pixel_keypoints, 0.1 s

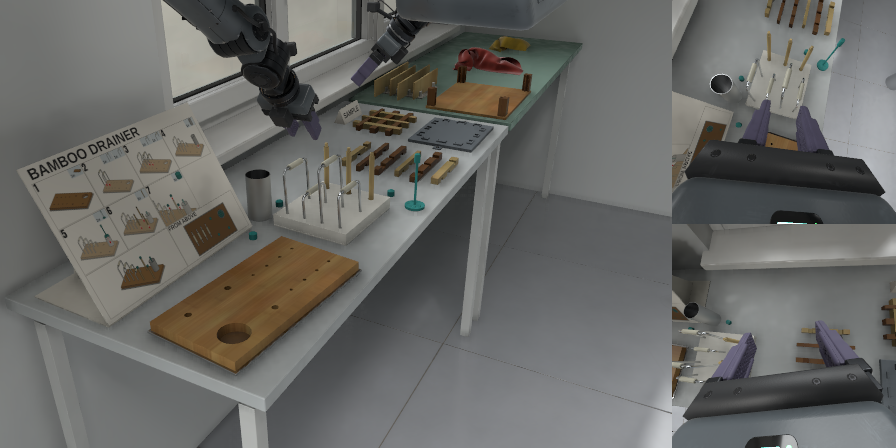R 65 -365 1595, -62 60 51, 28 -45 85, 84. L -61 -183 1264, 26 41 88, 91 18 -36, 38. Base. Camera 1483, 0 -89 -46

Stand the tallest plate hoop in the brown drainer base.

R558233506 L447319508
